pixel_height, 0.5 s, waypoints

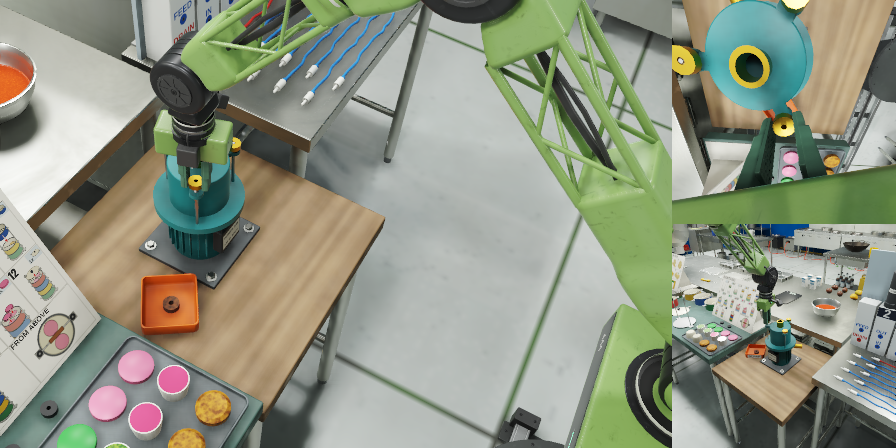R -114 947 803, 0 100 -1, 99 0 -13, 23. Base. Camera 1190, 10 78 62, 99 -12 0

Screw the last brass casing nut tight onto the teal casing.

R195189234500500500477 B500500500
